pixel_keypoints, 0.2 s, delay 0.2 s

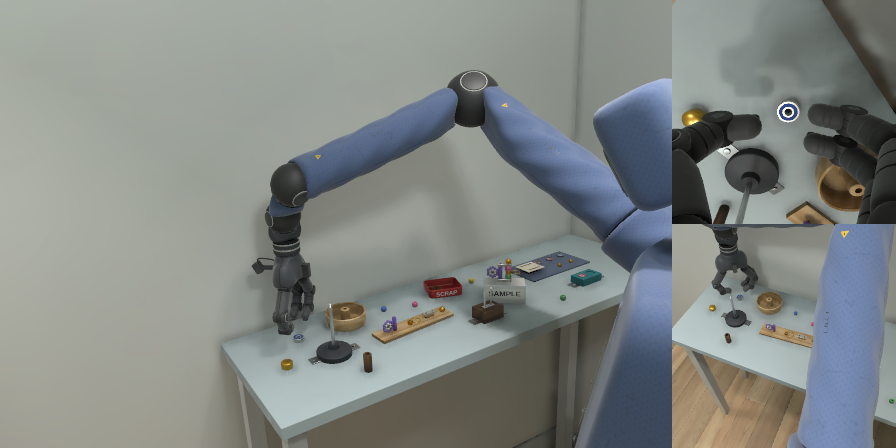R -95 232 1307, 8 95 30, 29 -31 91, 40, tips 0 -32 158, 15 31 160, -15 30 160. Camera 1505, -8 -95 -30

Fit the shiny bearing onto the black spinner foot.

R454583503455663504464645503t500500500i500501500m500500500
